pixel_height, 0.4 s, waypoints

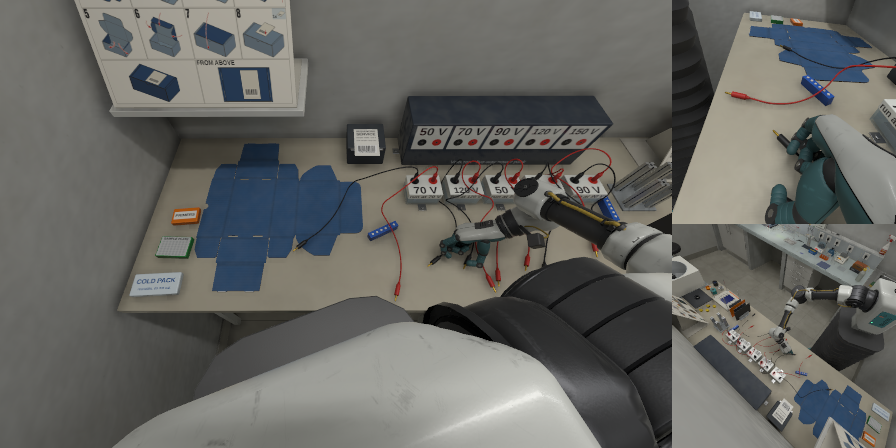R 317 692 276, -19 88 -43, -92 0 40, 23, tips 16 20 107, 16 73 108, 6 43 74, -10 40 66, -22 39 59. Base. Head -20 60. Camera 714, 0 87 49, 100 0 0

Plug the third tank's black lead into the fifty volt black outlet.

R474251025500534500488t501507499i502492498m500500500r500500500l500500500 B500500500
